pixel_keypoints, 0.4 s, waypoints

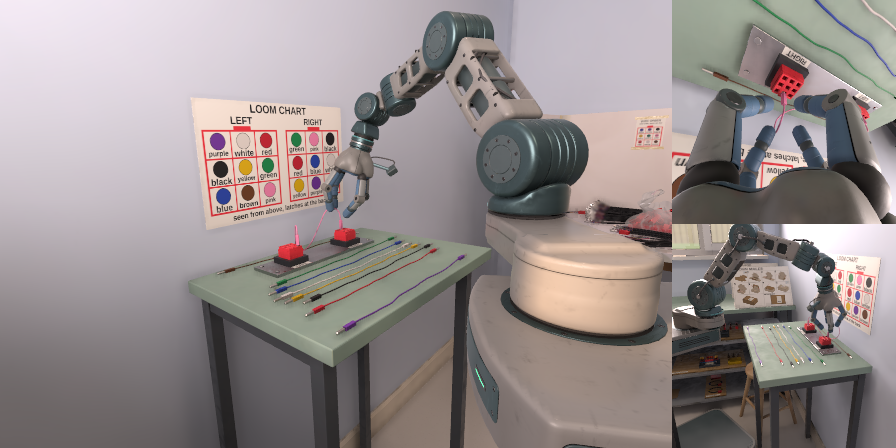R 13 -44 959, -30 93 22, -81 -12 -58, 43, tips 0 -31 157, 31 0 158, 0 31 157, -31 0 157. Base. Camera 1120, -4 -98 -22

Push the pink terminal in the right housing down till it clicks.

R513409494512479489487468519i500500500m500500500r500500500 B500500500
